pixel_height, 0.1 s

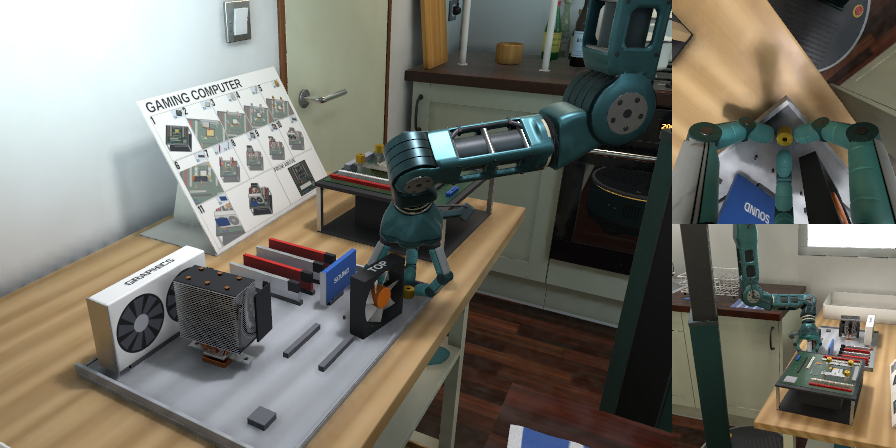R 112 469 798, 0 100 0, -19 0 -98, 26, tips 0 -21 137, 18 11 137, -19 11 137. Base. Camera 488, 0 41 91, 100 0 0

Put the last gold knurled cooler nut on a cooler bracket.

R407290016500500500501t500500500i501500500m500500500 B500500500
